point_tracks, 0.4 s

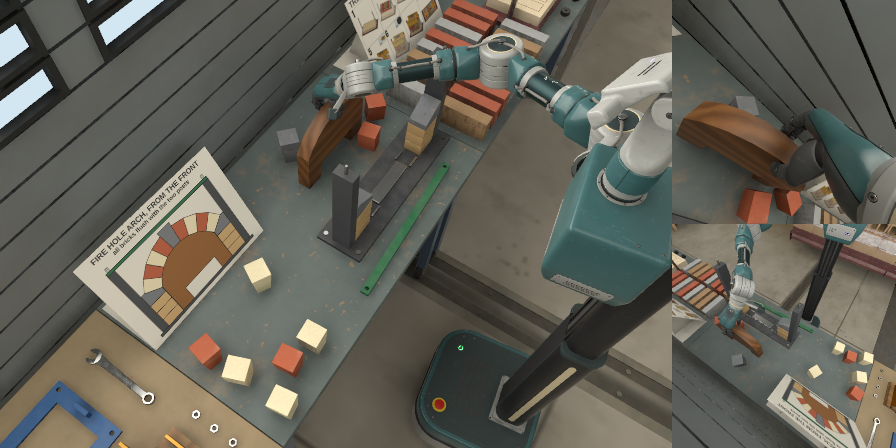R -14 -309 1543, 11 36 93, -83 -48 29, 34, tips 15 23 124, 24 72 126, 6 72 125, -10 40 59, -21 41 54. Base. Camera 1369, 1 -51 -86
0: (324.0, 83.5, 1.432)
1: (338.0, 113.5, 1.535)
2: (321.6, 105.1, 1.551)
3: (0.015, 0.023, 0.124)
4: (0.024, 0.072, 0.126)
5: (0.006, 0.072, 0.125)
6: (-0.010, 0.040, 0.059)
7: (-0.021, 0.041, 0.054)
base: (0.000, 0.000, 0.000)

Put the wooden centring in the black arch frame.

0: (323.8, 79.5, 1.420)
1: (335.8, 108.9, 1.525)
2: (323.7, 102.7, 1.537)
3: (0.018, 0.053, 0.113)
4: (0.022, 0.054, 0.121)
5: (0.006, 0.056, 0.119)
6: (-0.010, 0.042, 0.056)
7: (-0.021, 0.041, 0.051)
